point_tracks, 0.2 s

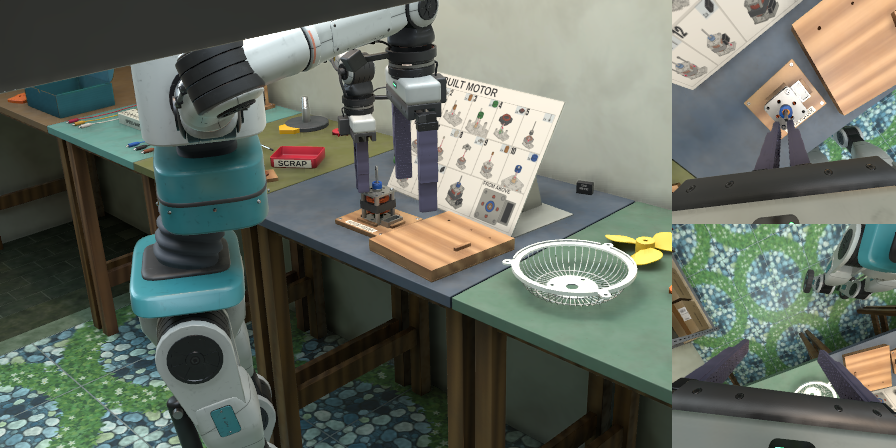R 115 -55 1266, 7 92 39, -17 -38 91, 128. L 59 -85 1919, 6 92 39, 15 38 -91, 13. Base. Camera 771, -6 -92 -39
0: (411.8, 104.2, 1.219)
1: (428.0, 202.9, 1.199)
2: (402.0, 168.3, 1.334)
10: (359.1, 131.6, 1.872)
11: (363.1, 186.6, 1.904)
12: (360.4, 181.6, 1.934)
base: (0.000, 0.000, 0.000)

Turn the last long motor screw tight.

0: (411.8, 103.9, 1.219)
1: (428.0, 202.7, 1.199)
2: (402.0, 168.1, 1.333)
10: (358.6, 131.7, 1.872)
11: (366.2, 186.0, 1.907)
12: (357.2, 182.2, 1.932)
